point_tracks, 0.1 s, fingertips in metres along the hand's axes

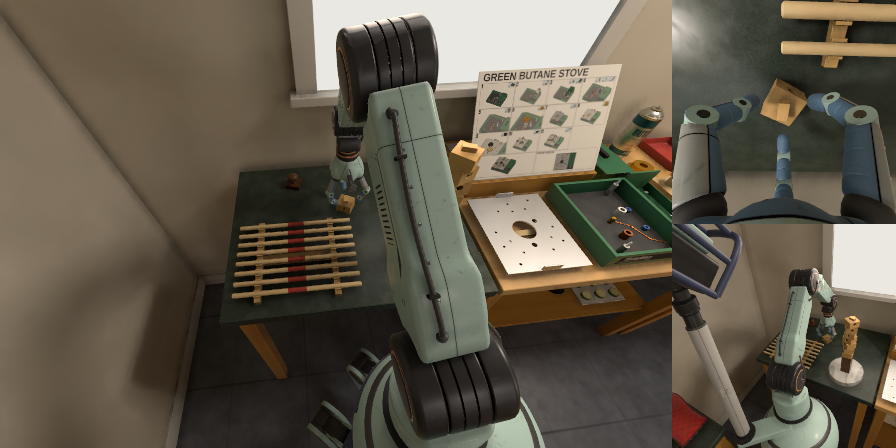R 29 -87 878, 0 63 78, -92 -30 24, 61, tips 0 -39 146, 33 19 147, -33 19 146. Base. Head -52 51. Camera 682, 0 -63 -78
0: (345.9, 162.9, 0.785)
1: (357.2, 197.9, 0.868)
2: (332.2, 190.5, 0.887)
3 thumb: (0.000, -0.039, 0.146)
4 index: (0.033, 0.019, 0.147)
5 middle: (-0.033, 0.019, 0.146)
base: (0.000, 0.000, 0.000)
head: (-0.907, 0.891)

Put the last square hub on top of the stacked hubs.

0: (346.1, 167.2, 0.796)
1: (357.2, 201.3, 0.880)
2: (332.6, 194.0, 0.899)
